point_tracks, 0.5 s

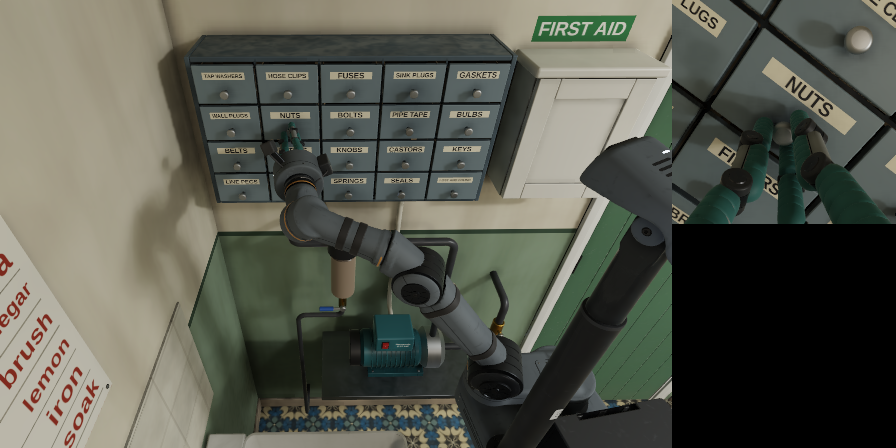R -105 -211 965, -16 -69 71, 19 -73 -66, 19. Base. Camera 2146, 0 -77 -64
0: (294.9, 162.6, 0.880)
1: (289.1, 140.0, 0.977)
2: (291.1, 125.7, 0.952)
base: (0.000, 0.000, 0.000)

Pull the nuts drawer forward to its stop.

0: (293.3, 170.8, 0.852)
1: (287.8, 143.1, 0.943)
2: (288.8, 135.5, 0.930)
